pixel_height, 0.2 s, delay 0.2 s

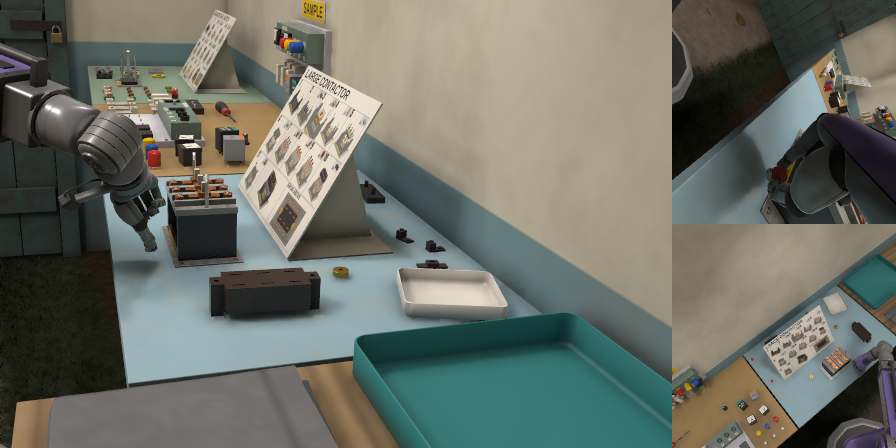R -275 436 1104, 37 91 18, -43 0 90, 0, tips 15 36 122, 16 62 122, 7 32 74, -8 29 68, -17 30 59. Base. Camera 479, 2 34 94, 100 -5 0

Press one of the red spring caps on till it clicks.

R164178137500496500500t501511496i502489497m500500496r500500495l501501498 B500500500
